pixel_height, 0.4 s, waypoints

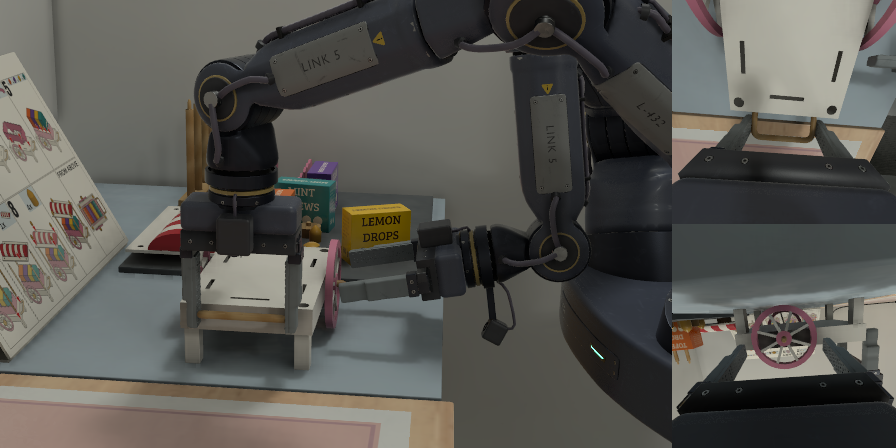R 30 380 1125, -98 19 10, -11 0 -99, 110. L -85 379 986, 0 100 0, 99 0 -10, 87. Base. Camera 444, 1 28 96, 100 -2 0

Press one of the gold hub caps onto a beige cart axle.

R368235107478518489460 L241312068500501500515 B500500500
